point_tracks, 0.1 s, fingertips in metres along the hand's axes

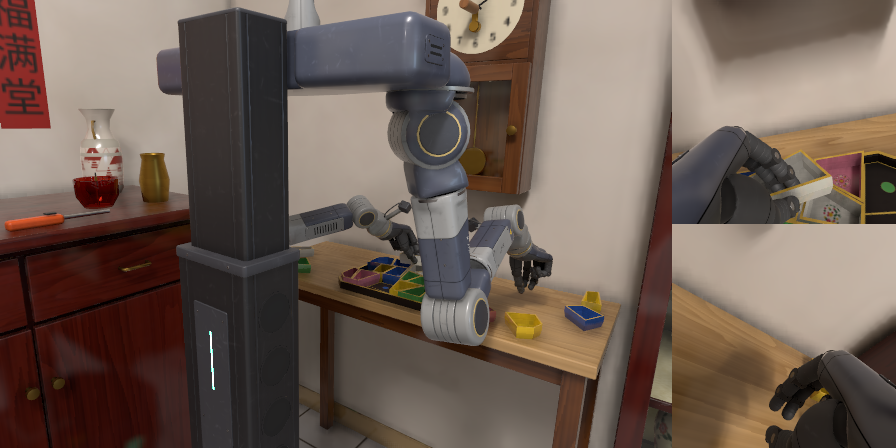R 458 150 1090, 12 93 34, 78 -30 55, 12, tips 15 33 125, 24 61 126, 6 60 125, -10 40 66, -21 39 59. L 224 96 1271, 49 86 17, -40 40 -83, 0, tips 15 -40 124, 24 -54 125, 6 -54 126, -11 -43 56, -22 -42 51. Base. Camera 452, 1 -97 -22
0: (524.7, 239.1, 1.049)
1: (520.0, 287.1, 1.081)
2: (527.2, 282.0, 1.099)
3 thumb: (0.015, 0.033, 0.125)
4 index: (0.024, 0.061, 0.126)
5 middle: (0.006, 0.060, 0.125)
6 ring: (-0.010, 0.040, 0.066)
7 little: (-0.021, 0.039, 0.059)
10: (394.2, 220.4, 1.251)
11: (412.9, 258.3, 1.263)
12: (414.8, 255.1, 1.280)
13 thumb: (0.015, -0.040, 0.124)
14 index: (0.024, -0.054, 0.125)
15 middle: (0.006, -0.054, 0.126)
16 ring: (-0.011, -0.043, 0.056)
17 little: (-0.022, -0.042, 0.051)
base: (0.000, 0.000, 0.000)

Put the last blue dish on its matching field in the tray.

0: (547.3, 242.7, 1.025)
1: (543.9, 291.8, 1.055)
2: (554.2, 287.5, 1.066)
5 middle: (0.006, 0.059, 0.125)
10: (409.2, 223.5, 1.214)
11: (427.8, 263.7, 1.216)
12: (430.9, 260.5, 1.230)
13 thumb: (0.016, -0.053, 0.119)
14 index: (0.022, -0.047, 0.122)
15 middle: (0.006, -0.047, 0.122)
16 ring: (-0.011, -0.044, 0.056)
17 little: (-0.021, -0.041, 0.052)
